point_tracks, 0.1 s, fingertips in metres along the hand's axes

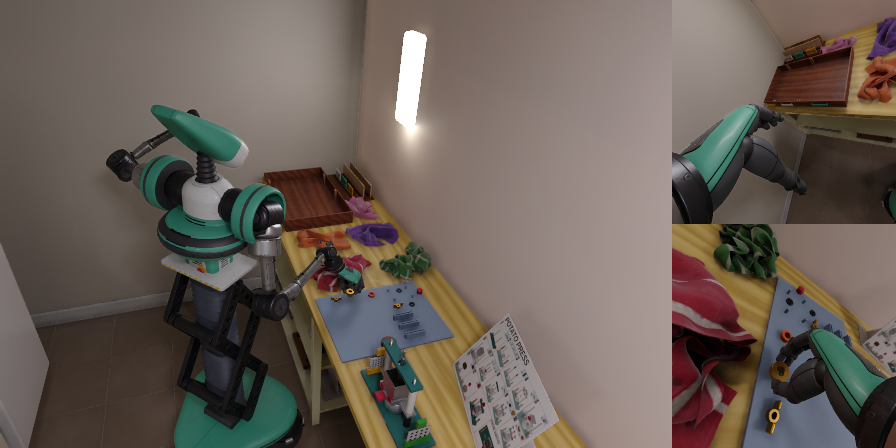R 59 269 1846, -4 85 52, 100 0 8, 26, tips 15 25 124, 24 66 125, 7 67 125, -10 40 59, -21 40 53. L -500 -287 1971, -4 86 52, -50 43 -75, 96, tips 15 12 123, 21 -106 124, 4 -106 125, -13 -107 122, -28 -104 102. Base. Camera 2044, 4 -85 -52
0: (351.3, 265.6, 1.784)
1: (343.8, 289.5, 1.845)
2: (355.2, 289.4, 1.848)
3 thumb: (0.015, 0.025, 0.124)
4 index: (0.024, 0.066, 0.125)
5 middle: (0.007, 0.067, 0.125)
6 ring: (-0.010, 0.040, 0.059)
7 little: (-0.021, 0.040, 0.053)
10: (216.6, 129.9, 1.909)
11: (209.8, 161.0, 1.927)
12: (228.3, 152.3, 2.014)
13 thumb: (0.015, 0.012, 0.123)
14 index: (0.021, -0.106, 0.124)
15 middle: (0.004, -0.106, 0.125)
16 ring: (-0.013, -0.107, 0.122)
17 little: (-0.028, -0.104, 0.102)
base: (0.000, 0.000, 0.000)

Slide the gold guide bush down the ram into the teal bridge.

0: (352.2, 258.1, 1.761)
1: (346.5, 282.5, 1.822)
2: (354.3, 282.5, 1.824)
3 thumb: (0.016, 0.035, 0.122)
4 index: (0.023, 0.061, 0.124)
5 middle: (0.007, 0.063, 0.123)
6 ring: (-0.010, 0.040, 0.058)
7 little: (-0.021, 0.041, 0.052)
10: (216.5, 129.9, 1.909)
11: (209.7, 161.0, 1.927)
12: (228.3, 152.3, 2.014)
